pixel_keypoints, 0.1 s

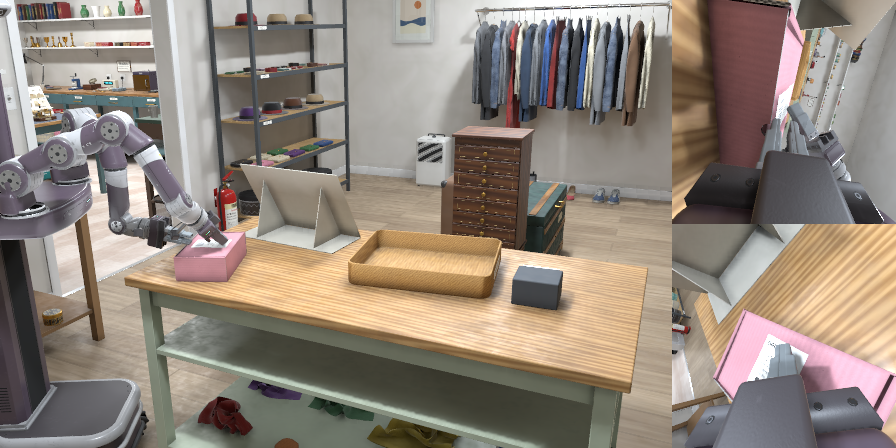R -361 50 2020, 43 48 76, 50 58 -65, 0. L -476 46 2045, 97 22 -5, 20 -93 -31, 12. Base. Camera 1514, -2 -96 -30

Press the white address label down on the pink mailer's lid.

R364495501385519502388528499 L313508501350515501348529501 B500500500
